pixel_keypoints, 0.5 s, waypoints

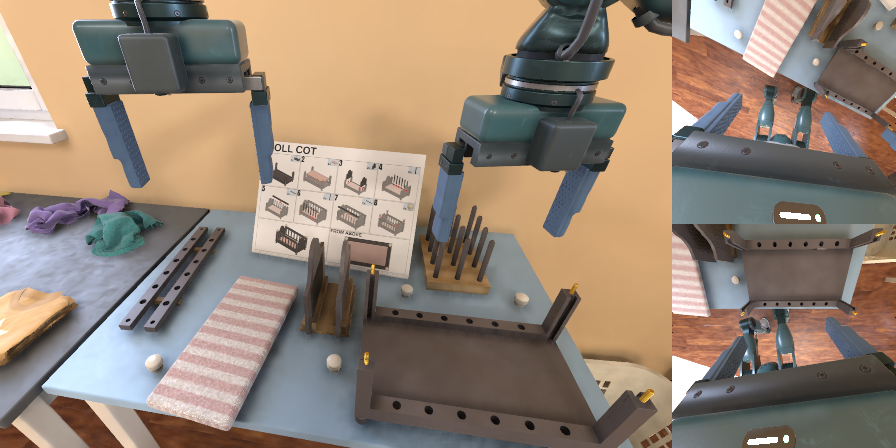R 166 1 316, 0 84 54, 100 -4 6, 110. L -128 -51 298, 0 84 55, 100 -4 6, 110. Base. Head -4 33. Camera 530, 0 -84 -55

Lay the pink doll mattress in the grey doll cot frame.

R704313499 L329197500 B604503517
